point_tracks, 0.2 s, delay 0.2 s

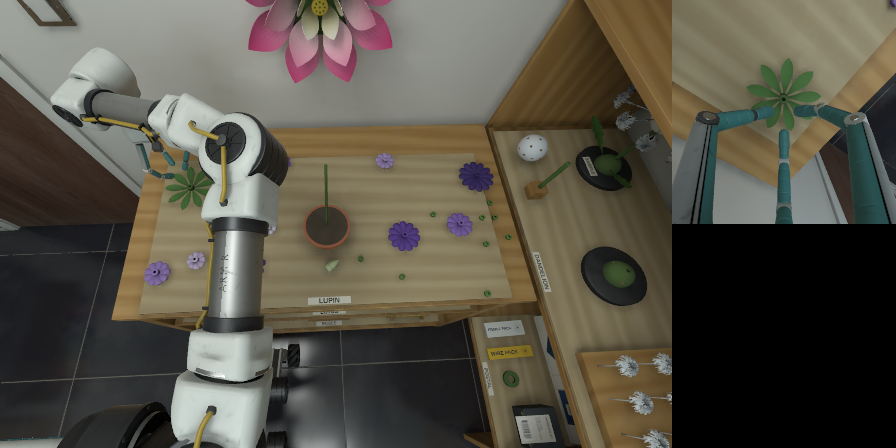R -430 -150 839, -2 41 91, -99 13 -8, 30, tips 0 -21 200, 19 11 200, -19 11 200. Base. Camera 1587, 2 -40 -91
0: (151.6, 137.5, 0.730)
1: (184.2, 165.9, 0.842)
2: (164.8, 168.1, 0.837)
3: (0.000, -0.021, 0.200)
4: (0.019, 0.011, 0.200)
5: (-0.019, 0.011, 0.200)
base: (0.000, 0.000, 0.000)

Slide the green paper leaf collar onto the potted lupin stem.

0: (160.7, 149.1, 0.769)
1: (190.6, 174.6, 0.880)
2: (172.1, 176.7, 0.876)
3: (0.000, -0.022, 0.200)
5: (-0.018, 0.010, 0.200)
